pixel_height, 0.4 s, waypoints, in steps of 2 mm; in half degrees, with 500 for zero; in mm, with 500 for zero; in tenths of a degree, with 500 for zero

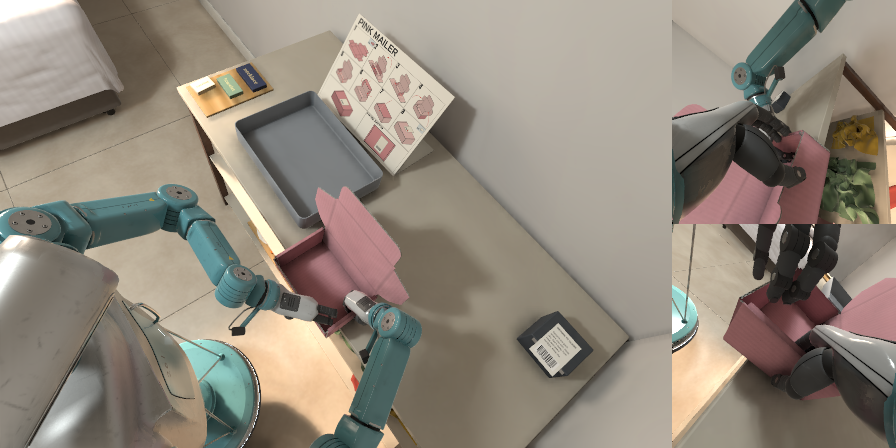R 134 948 217, 4 100 -3, -58 4 82, 3, tips 15 38 123, 21 56 124, 5 57 123. L 29 876 192, 40 92 3, -90 39 19, 55, tips 15 -12 124, 21 -82 125, 4 -82 125. Base. Camera 1767, 8 89 45, 100 -9 0

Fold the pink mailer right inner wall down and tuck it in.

R353316403498500500497t503523490i498485494m500496499 L320316442499498500501t500500500i500500500m500500500 B500500500
